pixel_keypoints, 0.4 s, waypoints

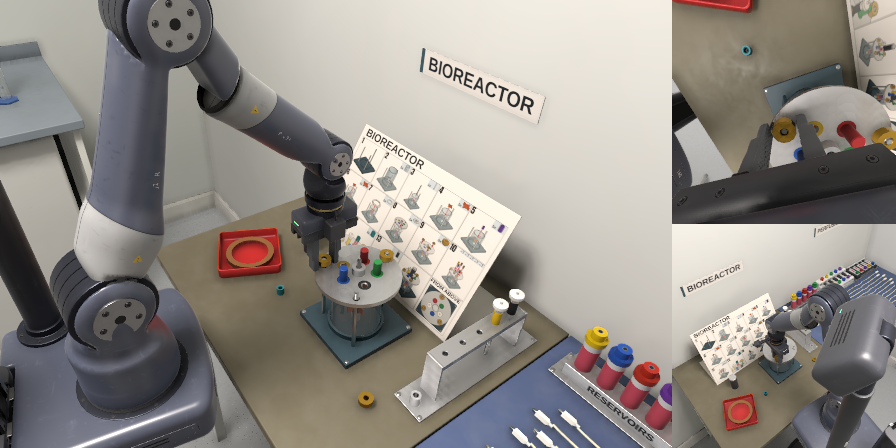R -23 67 931, -3 80 60, 84 -31 45, 33. Base. Camera 772, 2 -80 -60

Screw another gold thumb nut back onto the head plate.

R487474501485566490489538510 B500500500
